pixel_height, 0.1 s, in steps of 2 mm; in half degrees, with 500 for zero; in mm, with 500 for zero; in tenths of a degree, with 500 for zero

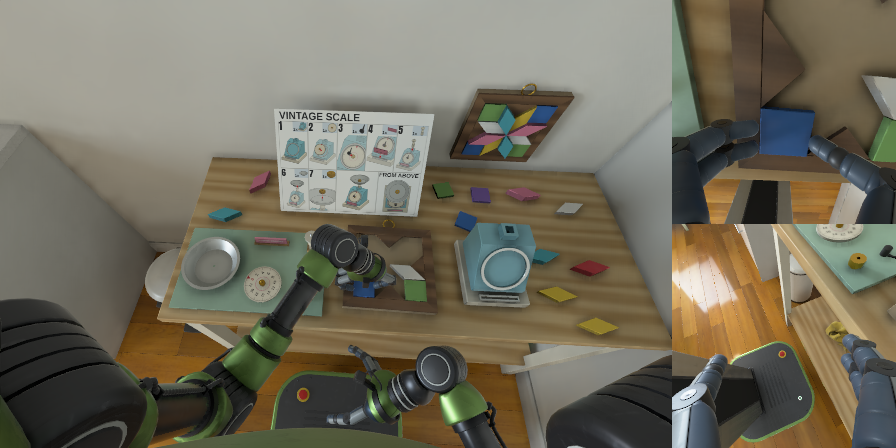R 20 770 56, -62 75 24, 38 2 93, 126, tips 0 -73 146, 12 71 147, -12 71 147. L 71 787 286, 2 100 0, 100 -2 -8, 48, tips 0 33 130, 12 -32 131, -12 -32 131. Base. Camera 1621, 0 86 52, 100 0 0

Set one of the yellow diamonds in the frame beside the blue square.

R347364427500513499480t500512499i500489499m500489499 L359281427506498496501t500500500i500500500m500500500 B500500500
